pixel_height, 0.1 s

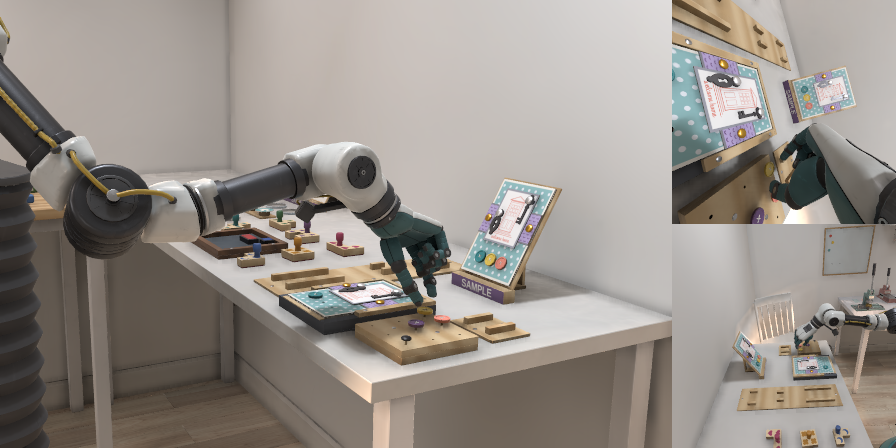R 130 322 1091, 36 91 -22, 52 0 85, 19, tips 15 23 124, 15 70 126, 6 43 74, -10 40 66, -22 39 59. Base. Camera 379, 0 20 98, 100 -1 0

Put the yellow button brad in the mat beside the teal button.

R423293055500500500501t500500500i500500500m500500500r500500500l500500500 B500500500
